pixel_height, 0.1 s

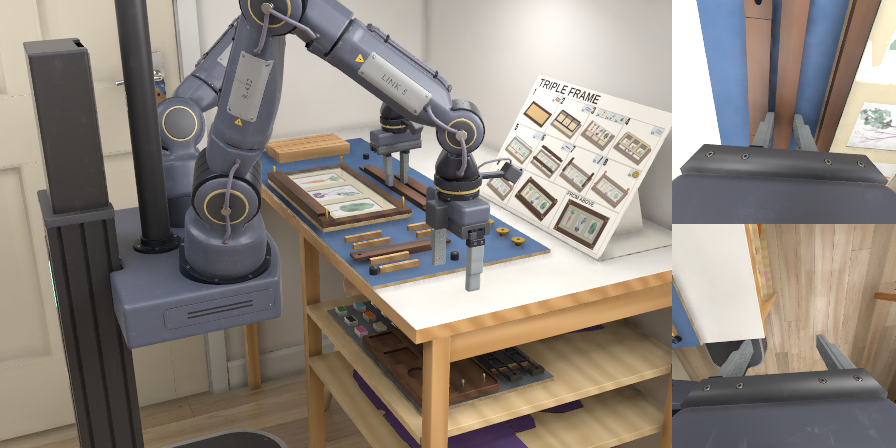R 168 533 1154, 0 100 0, 38 0 -92, 92. L 126 620 1853, 2 100 1, -92 3 -39, 27. Camera 653, -1 37 93, 100 3 0

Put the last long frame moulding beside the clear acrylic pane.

R454268120500500500500 L394182024499500503473
